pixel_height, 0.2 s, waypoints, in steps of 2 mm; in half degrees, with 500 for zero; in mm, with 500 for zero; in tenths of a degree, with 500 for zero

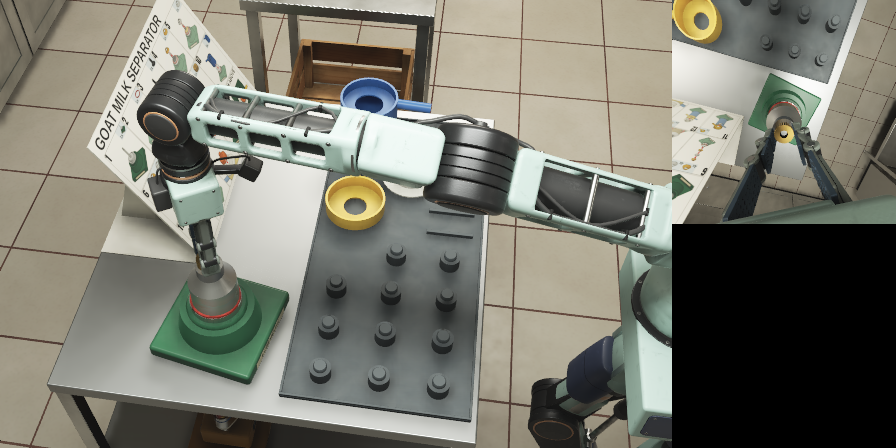R -201 965 733, 0 100 0, 37 0 -93, 30. Base. Camera 2028, -1 78 63, 100 2 0

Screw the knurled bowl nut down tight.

R206251531500506500510 B500500500
